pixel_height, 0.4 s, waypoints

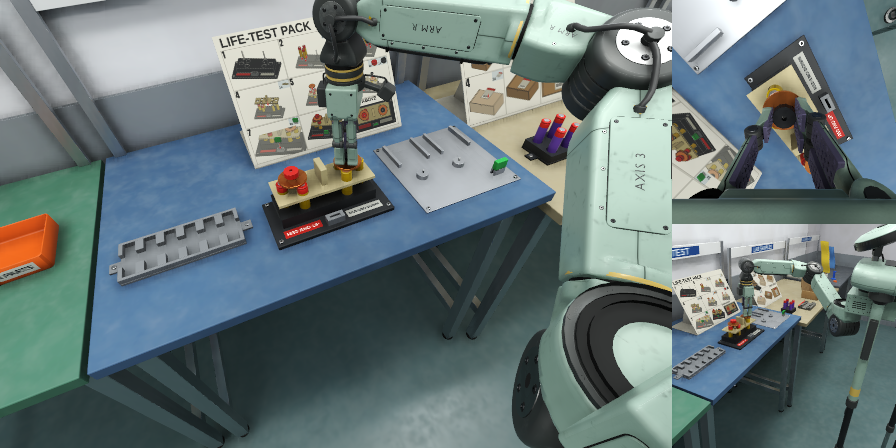R 1 398 556, 0 100 0, -18 0 -98, 27. Base. Camera 517, -4 74 67, 100 5 0

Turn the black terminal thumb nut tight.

R346149121500500500515 B500500500
